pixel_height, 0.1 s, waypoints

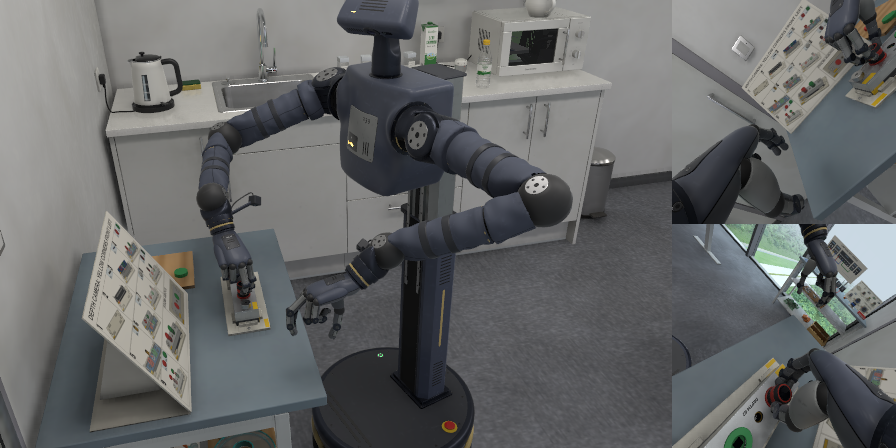R -240 820 1216, 0 100 0, 51 0 -86, 21, tips 15 28 124, 24 64 125, 6 65 125, -10 41 57, -22 41 52. L -62 775 983, -25 94 -25, 95 29 13, 66, tips 15 -6 125, 24 -87 125, 7 -87 125, -10 -40 66, -21 -39 59. Base. Camera 897, -1 48 88, 100 2 0

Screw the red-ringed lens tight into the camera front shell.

R242285077500513500486t502520494i498490497m500490496r499501499l500500500 L313329122500500500501t500500500i500501500m500500500r500500500l500500500 B500500500
